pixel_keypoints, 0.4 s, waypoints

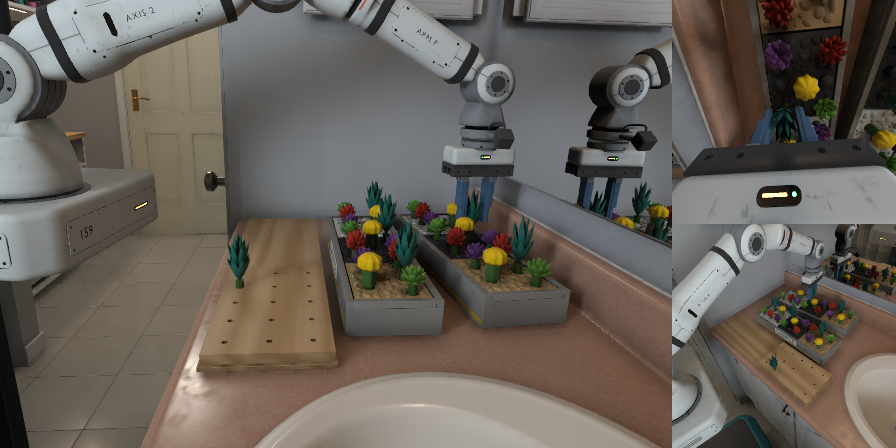R 242 -16 823, -3 96 29, -98 3 -18, 31. Base. Camera 302, 2 -96 -28

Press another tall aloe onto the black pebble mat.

R641394504638494501629495508 B500500500
